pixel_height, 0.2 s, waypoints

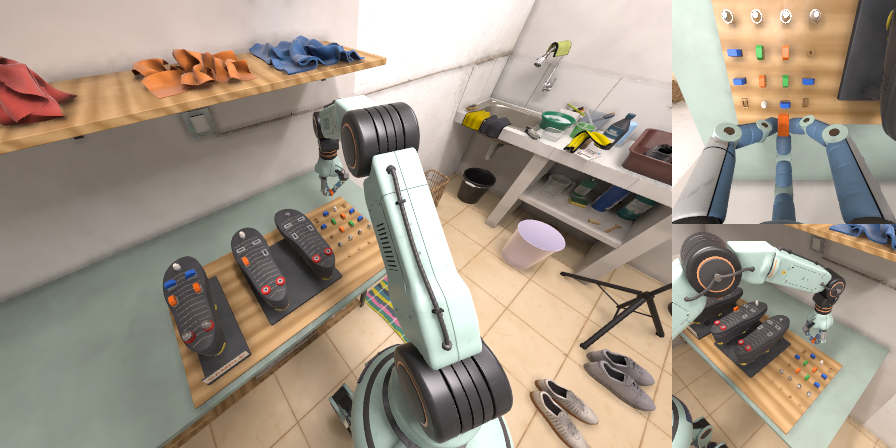R -25 546 654, 0 100 0, -99 0 -12, 8, tips 0 -13 145, 10 6 145, -10 5 144. Base. Camera 714, 0 75 67, 100 0 0

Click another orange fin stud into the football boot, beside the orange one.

R319195184498500499492t500516491i478486484m521488486 B500500500
